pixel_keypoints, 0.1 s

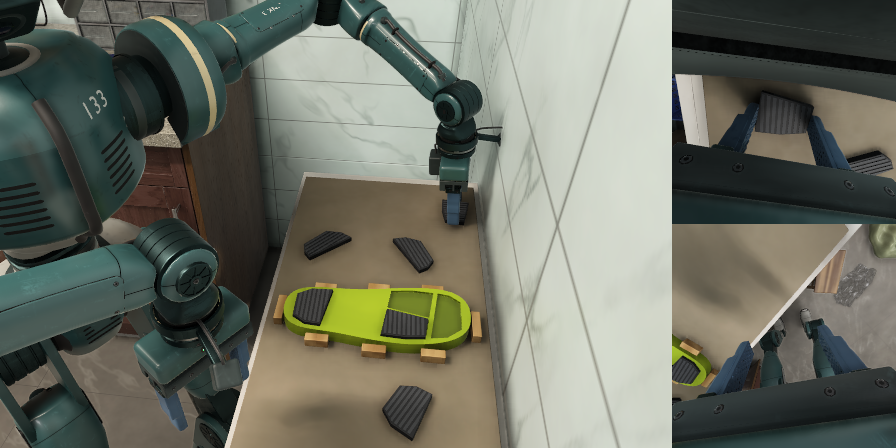R -144 192 646, 1 76 65, -68 48 -55, 77. L 218 -32 1042, 10 78 62, -23 62 -75, 59. Base. Camera 683, -1 -77 -64

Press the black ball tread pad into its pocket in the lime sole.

R356647500 L620373486617477489619442485 B500500500
